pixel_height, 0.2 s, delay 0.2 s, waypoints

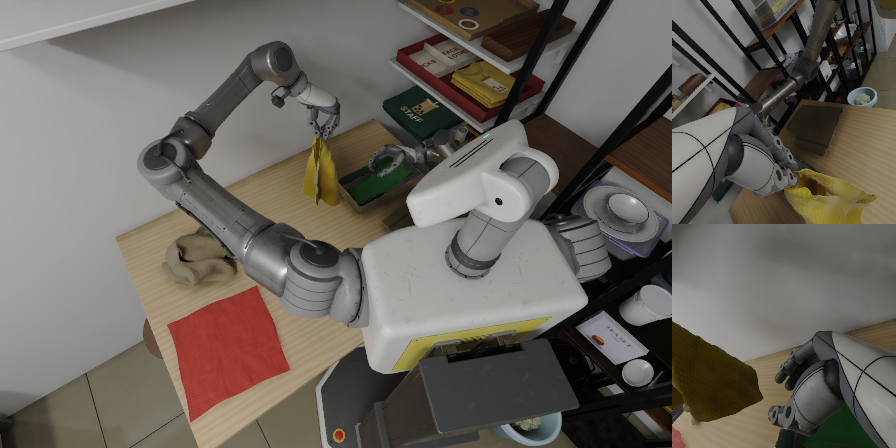R 155 916 854, -72 39 -57, -62 0 78, 29, tips 15 28 134, 25 74 136, 7 73 135, -11 74 131. L -23 662 746, 0 100 0, -100 0 -6, 0, tips 17 -40 136, 25 -53 135, 6 -53 136, -12 -51 132. Base. Camera 1087, 1 83 56, 100 -2 0

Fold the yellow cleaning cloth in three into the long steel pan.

R373170169499499501500t500500500i500500500m500500500r500500500 L320134428499520500500t502484495i497509497m500504498r500499500 B500500500
